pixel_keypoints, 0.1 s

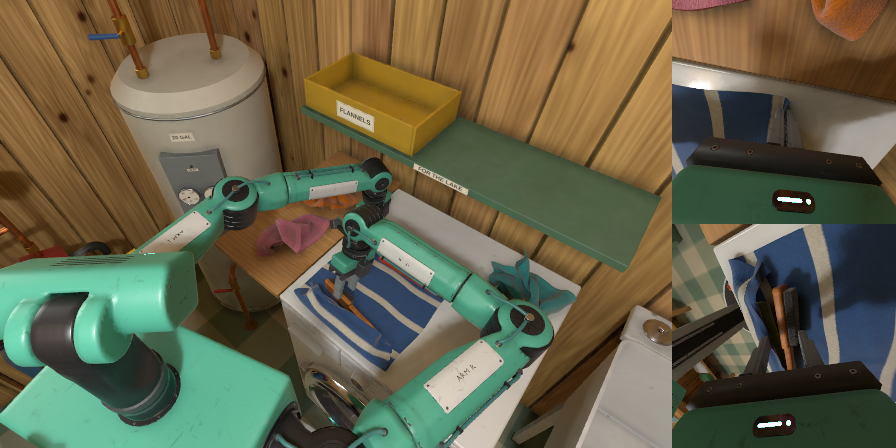R 23 164 972, -18 81 55, 70 -29 65, 42. L 110 8 1171, 3 66 75, 65 -58 49, 2. Base. Camera 899, -3 -66 -75

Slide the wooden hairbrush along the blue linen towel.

R516544493500604500516588497 L537461500536500498534504502 B500500500
